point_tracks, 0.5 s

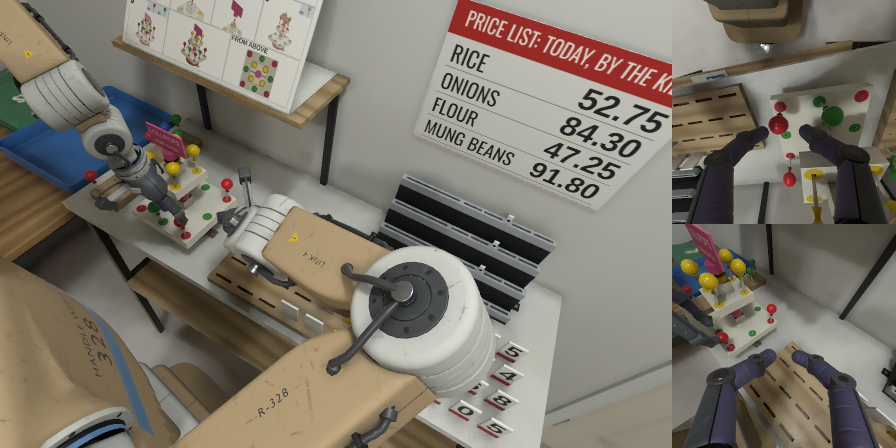R -165 -25 701, -28 -19 94, 96 -13 25, 17, tips 0 -17 146, 0 17 146. L -340 -24 766, 5 50 87, -79 -51 34, 35, tips 0 26 146, 0 -26 147. Base. Camera 1617, 12 -62 -77
0: (251.8, 221.7, 0.588)
1: (237.6, 210.8, 0.696)
2: (257.6, 208.3, 0.705)
3: (0.000, -0.017, 0.146)
4: (0.000, 0.017, 0.146)
10: (141.3, 176.2, 0.662)
11: (162.1, 204.9, 0.775)
12: (179.1, 218.1, 0.757)
13: (0.000, 0.026, 0.146)
14: (0.000, -0.026, 0.147)
base: (0.000, 0.000, 0.000)

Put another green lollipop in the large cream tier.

0: (251.0, 221.2, 0.588)
1: (237.0, 210.5, 0.696)
2: (257.1, 208.0, 0.706)
3: (0.000, -0.017, 0.145)
10: (93.0, 139.3, 0.691)
11: (126.1, 174.6, 0.803)
12: (138.6, 186.2, 0.777)
14: (0.000, -0.027, 0.147)
